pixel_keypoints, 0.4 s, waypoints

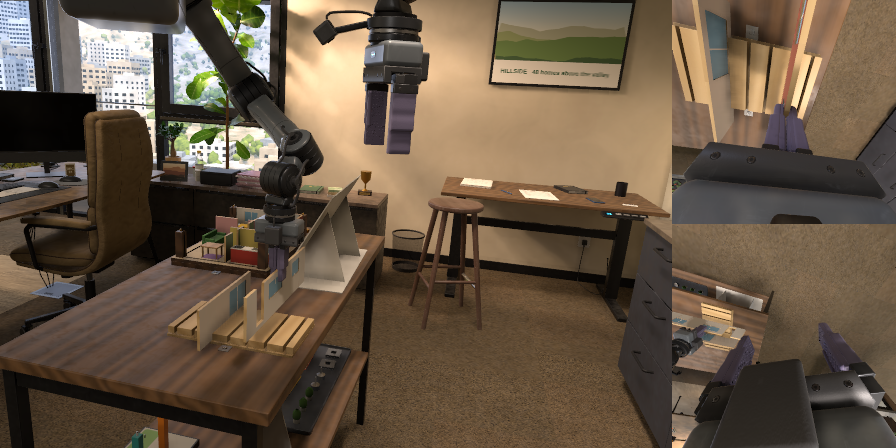R 66 -112 699, -5 97 25, 22 26 -94, 94. L -124 108 1131, -5 97 25, 97 11 -23, 5. Base. Camera 544, 5 -97 -25

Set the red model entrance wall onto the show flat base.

R555233500 L435438531438518532431517530 B500500500
